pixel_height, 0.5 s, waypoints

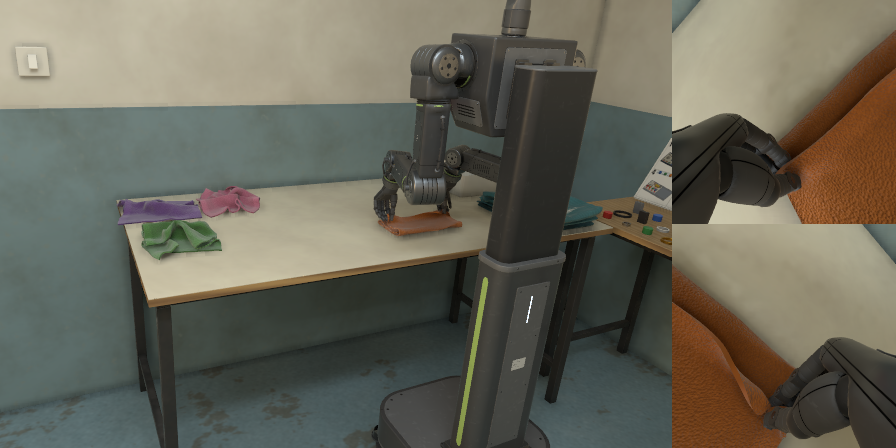R 403 619 1817, 15 94 -30, -42 34 84, 0, tips 12 30 106, 16 43 106, 4 43 105, -10 38 102, -23 39 92. L 215 621 1721, 15 94 -31, 42 -35 -84, 0, tips 16 -40 103, 18 -51 105, 3 -47 104, -10 -46 102, -23 -47 92. Base. Camera 658, 2 36 93, 100 -6 0

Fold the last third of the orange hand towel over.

R441209038502500501530t500486499i501518500m499517501r499521502l500522500 L389216037502500501532t497525501i500490501m500485501r500487500l500484500 B500500500
